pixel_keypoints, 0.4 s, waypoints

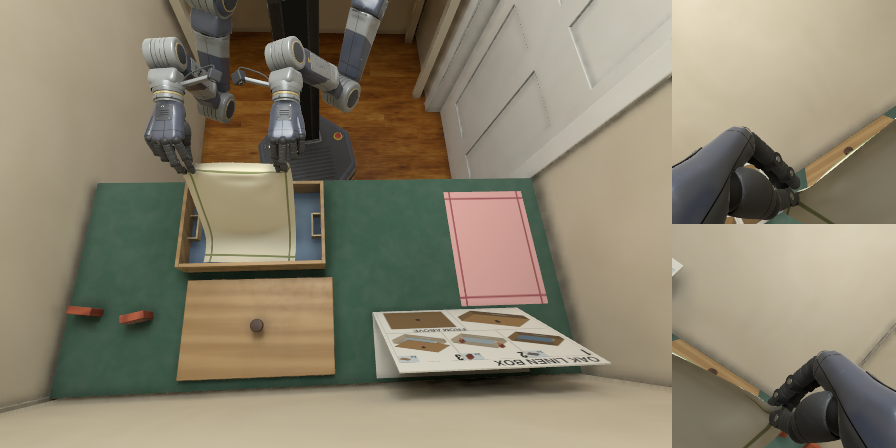R -336 -128 726, 3 78 62, 6 62 -78, 0, tips 16 39 125, 25 50 126, 7 51 126, -10 42 58, -22 41 53. L -124 -132 739, -2 78 63, -6 -63 78, 0, tips 15 -36 126, 24 -48 125, 7 -48 126, -10 -42 58, -22 -41 53. Base. Camera 1735, 5 -33 -94

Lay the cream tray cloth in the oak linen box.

R354336646371395647369402653t500510497i498495498m499495497r500500500l501499501 L446336642451394644450401650t501486496i499504499m499505498r500500500l501501501 B500500500
